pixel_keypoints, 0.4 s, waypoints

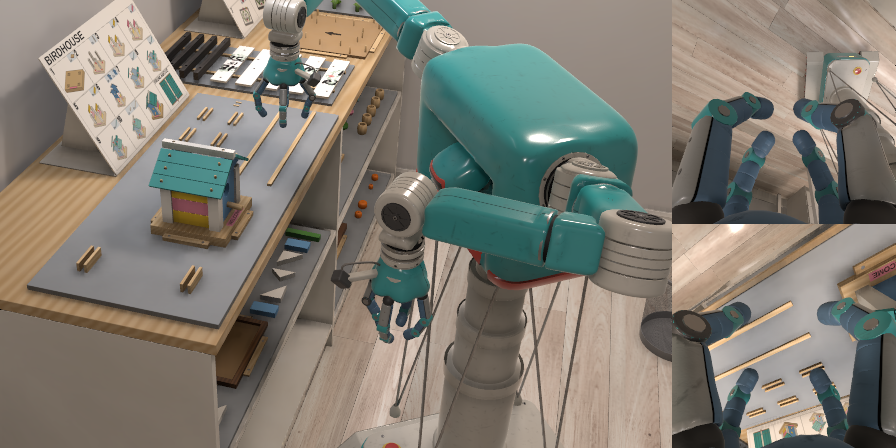R -107 -232 1880, -4 82 57, -100 -3 -2, 70, tips 0 -42 123, 42 0 123, 0 42 123, -42 0 123. L 86 150 1316, -3 82 57, -89 -29 36, 26, tips 0 19 123, 20 0 123, 0 -20 123, -20 0 124. Base. Camera 1083, 4 -82 -57

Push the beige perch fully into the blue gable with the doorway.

done
